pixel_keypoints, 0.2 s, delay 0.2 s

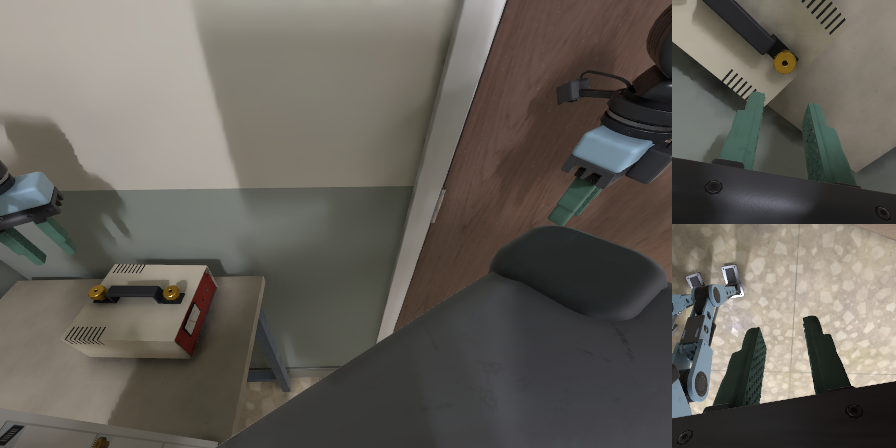R 327 -19 382, 0 71 70, 85 -37 37, 30. L -453 43 435, 0 71 70, -86 35 -36, 30. Base. Camera 565, 0 -71 -70

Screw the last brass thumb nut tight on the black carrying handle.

done
